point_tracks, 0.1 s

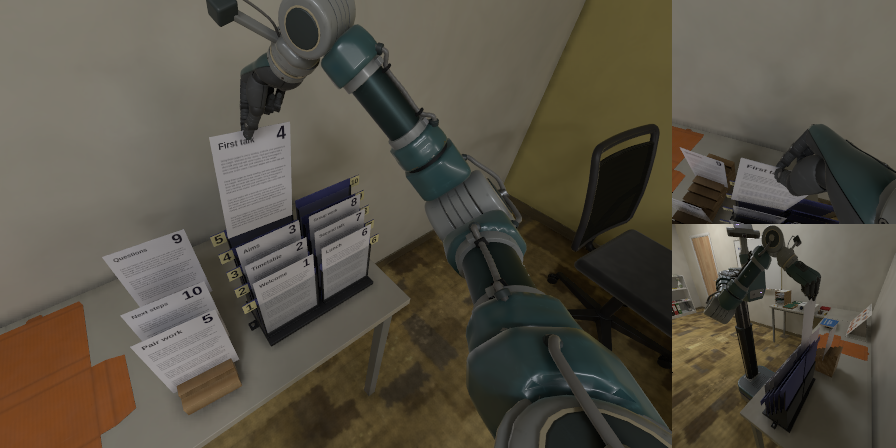R -149 -158 527, -36 77 54, -44 -64 63, 0, tips 15 42 124, 16 52 126, 6 45 63, -10 42 56, -22 42 51. Base. Camera 770, 0 -73 -69
0: (263.0, 53.2, 0.463)
1: (248.0, 131.5, 0.521)
2: (244.8, 126.0, 0.533)
3: (0.015, 0.042, 0.124)
4: (0.016, 0.052, 0.126)
5: (0.006, 0.045, 0.063)
6: (-0.010, 0.042, 0.056)
7: (-0.022, 0.042, 0.051)
base: (0.000, 0.000, 0.000)

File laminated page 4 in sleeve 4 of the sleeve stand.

0: (264.4, 62.4, 0.468)
1: (249.1, 138.5, 0.527)
2: (246.3, 132.9, 0.540)
3: (0.018, 0.053, 0.120)
4: (0.018, 0.041, 0.121)
6: (-0.010, 0.043, 0.055)
7: (-0.021, 0.041, 0.051)
